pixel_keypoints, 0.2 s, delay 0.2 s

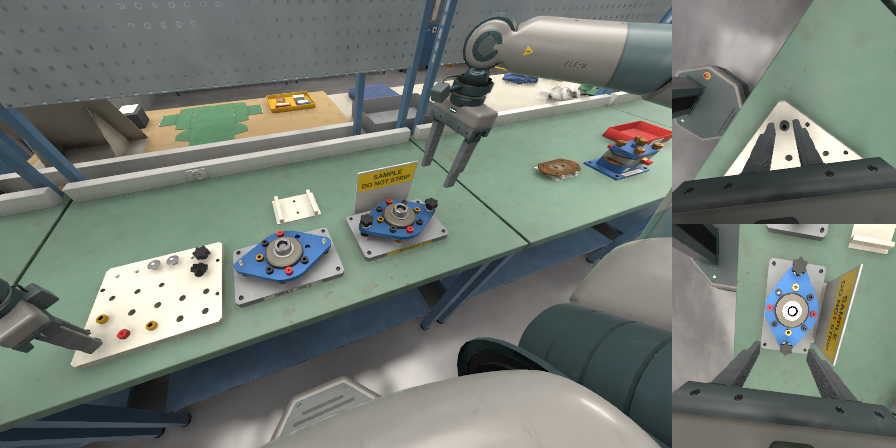R 259 -135 571, 0 67 74, -32 -70 63, 84. L -511 238 456, 0 67 74, -90 -32 30, 32. Base. Camera 526, 0 -67 -74

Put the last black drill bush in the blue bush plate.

R619350500 L197645525248665520263683521 B500500500
